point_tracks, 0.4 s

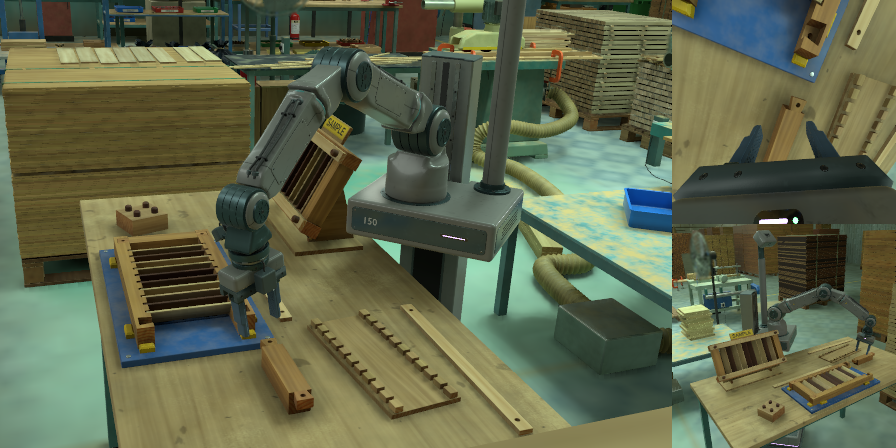R -135 169 1368, 7 88 47, 69 -39 61, 62. Base. Camera 754, 4 -94 -35
0: (249.7, 260.5, 1.312)
1: (240.4, 329.6, 1.343)
2: (275.6, 308.1, 1.393)
base: (0.000, 0.000, 0.000)

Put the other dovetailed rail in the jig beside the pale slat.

0: (281.3, 278.5, 1.293)
1: (258.4, 345.9, 1.321)
2: (303.7, 337.2, 1.352)
